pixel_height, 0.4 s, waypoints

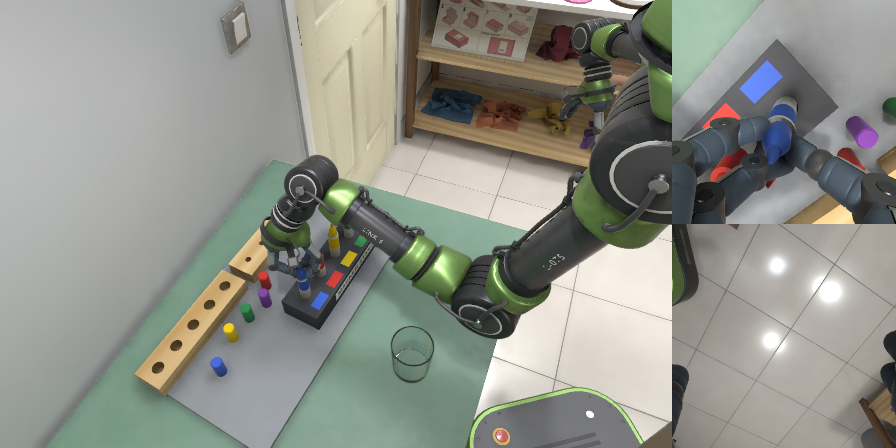R 567 853 1000, 0 100 0, -21 0 98, 126, tips 0 -75 146, 12 74 147, -12 74 147. L -136 804 564, 8 100 -5, -98 7 -17, 0, tips 0 8 142, 12 -17 145, -12 1 143. Base. Camera 935, -6 76 65, 100 8 0

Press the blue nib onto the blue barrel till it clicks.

R578129082500500500500 L297269134500500500531t500519503i500493503m500477504 B500500500
